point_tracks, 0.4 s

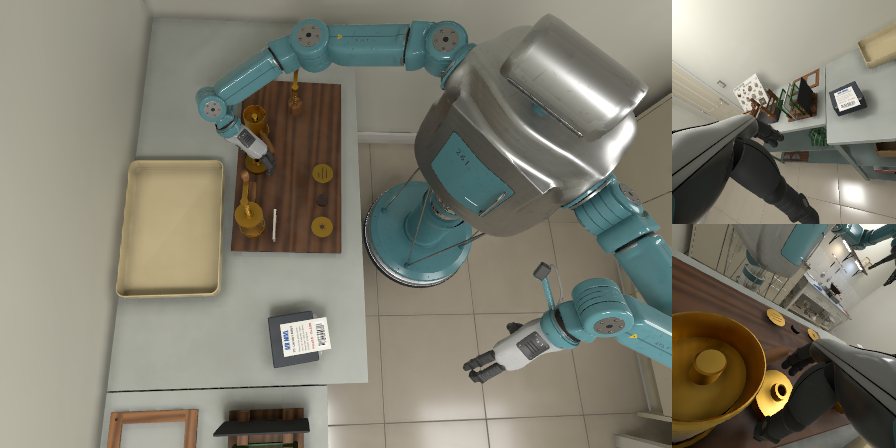R -222 -182 1197, -7 30 95, 81 57 -11, 83, tips 15 -2 125, 22 96 126, 4 95 126. L 293 234 800, -9 29 95, 75 -60 25, 96, tips 15 12 123, 21 -106 124, 4 -106 125. Base. Camera 1142, 9 -29 -95
0: (251.6, 137.7, 1.082)
1: (242.0, 148.4, 1.202)
2: (270.8, 168.6, 1.191)
3: (0.015, -0.002, 0.125)
4: (0.022, 0.096, 0.126)
5: (0.004, 0.095, 0.126)
10: (522.9, 346.1, 0.686)
11: (510.5, 326.5, 0.815)
12: (469.8, 368.2, 0.785)
13: (0.015, 0.012, 0.123)
14: (0.021, -0.106, 0.124)
15: (0.004, -0.106, 0.125)
base: (0.000, 0.000, 0.000)

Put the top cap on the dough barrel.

0: (251.9, 139.6, 1.091)
1: (242.3, 150.1, 1.211)
2: (270.9, 170.1, 1.200)
5: (0.004, 0.096, 0.126)
10: (522.9, 346.1, 0.686)
11: (510.5, 326.4, 0.815)
12: (469.8, 368.2, 0.785)
